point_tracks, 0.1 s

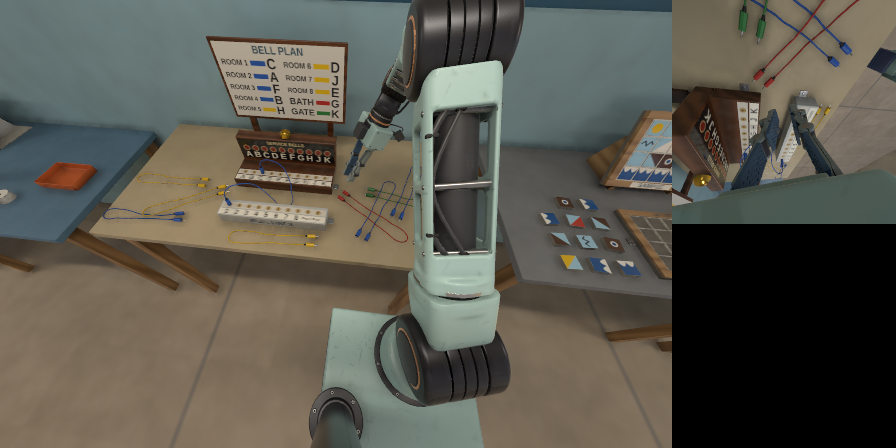R 47 -168 737, -38 62 69, 32 79 -52, 22. Base. Camera 687, 0 -55 -84
0: (366.6, 140.2, 0.654)
1: (347.1, 167.8, 0.748)
2: (351.7, 176.3, 0.726)
base: (0.000, 0.000, 0.000)

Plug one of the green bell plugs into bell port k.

0: (388.7, 142.8, 0.685)
1: (363.7, 164.6, 0.779)
2: (365.4, 173.2, 0.757)
